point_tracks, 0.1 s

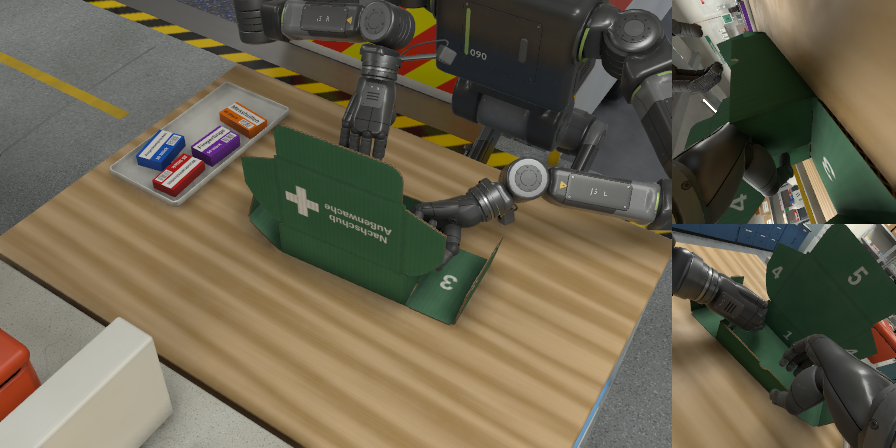R 68 -105 1297, -1 74 68, -27 65 -71, 38, tips 15 20 124, 20 73 125, 4 73 125, -12 70 122, -28 73 109. L 122 70 1216, -43 86 -26, 88 34 -34, 0, tips 17 -37 106, 20 -51 107, 7 -45 63, -10 -43 56, -22 -42 51. Base. Camera 953, 0 -71 -71
0: (378.5, 100.3, 1.216)
1: (379.4, 150.6, 1.317)
2: (371.3, 171.1, 1.276)
3: (0.015, 0.020, 0.124)
4: (0.020, 0.073, 0.125)
5: (0.004, 0.073, 0.125)
6: (-0.012, 0.070, 0.122)
7: (-0.028, 0.073, 0.109)
10: (442.9, 202.0, 1.248)
11: (418.6, 269.5, 1.213)
12: (407.0, 265.0, 1.220)
13: (0.017, -0.037, 0.106)
14: (0.020, -0.051, 0.107)
15: (0.007, -0.045, 0.063)
16: (-0.010, -0.043, 0.056)
17: (-0.022, -0.042, 0.051)
base: (0.000, 0.000, 0.000)

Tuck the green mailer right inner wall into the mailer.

0: (361.6, 81.9, 1.238)
1: (361.8, 133.8, 1.341)
2: (358.0, 156.5, 1.287)
3: (0.015, 0.014, 0.124)
4: (0.021, 0.080, 0.125)
5: (0.004, 0.080, 0.125)
6: (-0.012, 0.081, 0.122)
7: (-0.027, 0.082, 0.109)
10: (442.1, 206.2, 1.254)
11: (418.0, 273.2, 1.217)
12: (406.4, 268.7, 1.223)
13: (0.020, -0.055, 0.095)
14: (0.023, -0.036, 0.096)
16: (-0.010, -0.043, 0.055)
17: (-0.021, -0.041, 0.051)
